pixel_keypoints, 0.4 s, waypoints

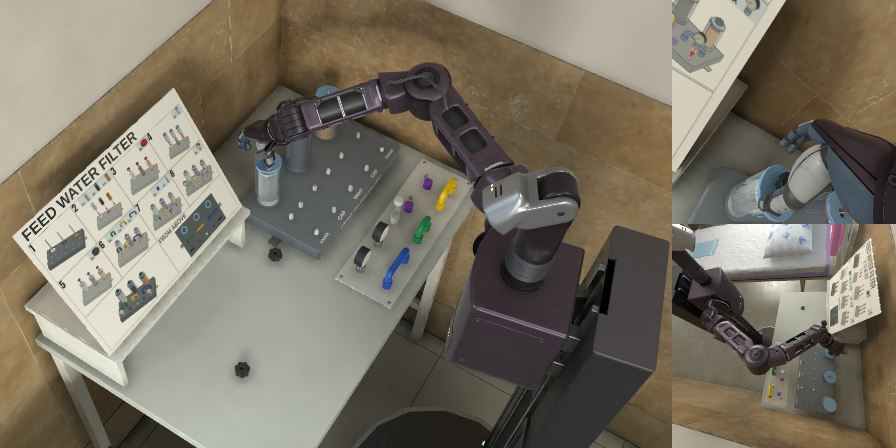R -168 -143 1715, -7 59 80, -69 -61 39, 60, tips 12 3 104, 20 76 105, 5 76 105, -8 34 55, -18 33 50. Base. Camera 1475, 7 -60 -80

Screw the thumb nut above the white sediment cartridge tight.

R408318514420391514399363513t500500500i500500500m500500500r500500500l500500499 B500500500
